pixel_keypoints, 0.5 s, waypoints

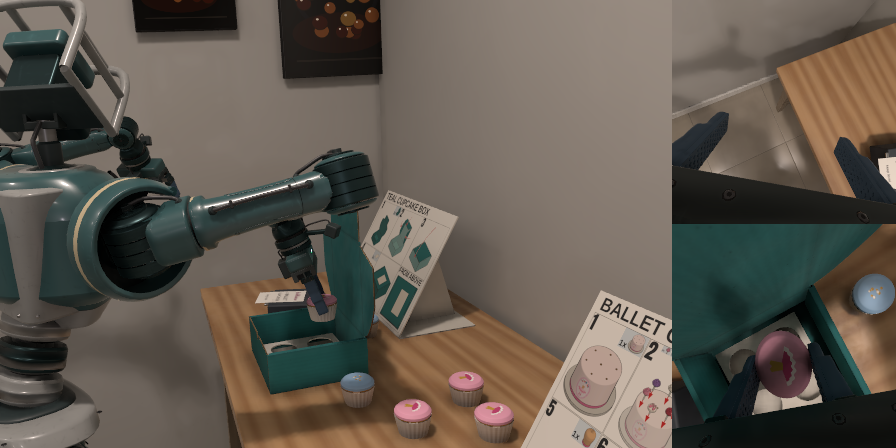R -29 158 1237, 39 90 20, 2 21 -98, 49. L -453 -56 1576, 21 75 63, 94 2 -33, 110. Base. Camera 557, -5 -98 -21

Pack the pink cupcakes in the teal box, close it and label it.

R466567511491636509491653514 L303409500 B500500500
